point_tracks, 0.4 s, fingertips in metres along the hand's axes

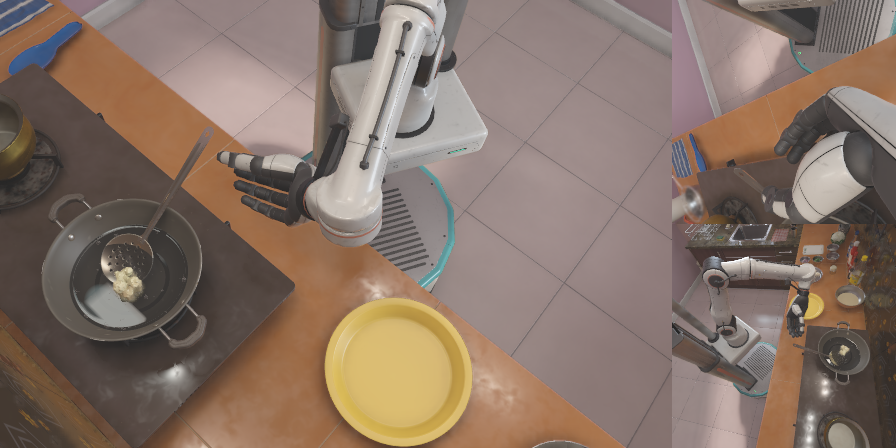R -166 -106 988, -91 -28 32, 32 5 95, 44, tips 22 34 176, 30 99 178, 6 99 178, -18 100 173, -39 103 155. Camera 1122, 6 -47 -88
0: (300.1, 178.5, 0.950)
1: (228.2, 157.9, 0.958)
2: (246.1, 163.4, 1.018)
3 thumb: (0.022, 0.034, 0.176)
4 index: (0.030, 0.099, 0.178)
5 middle: (0.006, 0.099, 0.178)
6 ring: (-0.018, 0.100, 0.173)
7 little: (-0.039, 0.103, 0.155)

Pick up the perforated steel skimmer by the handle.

0: (289.1, 180.5, 0.959)
1: (220.9, 154.0, 0.968)
2: (236.1, 158.3, 1.020)
3 thumb: (0.022, 0.038, 0.176)
4 index: (0.030, 0.094, 0.178)
5 middle: (0.006, 0.095, 0.178)
6 ring: (-0.018, 0.094, 0.173)
7 little: (-0.039, 0.097, 0.155)
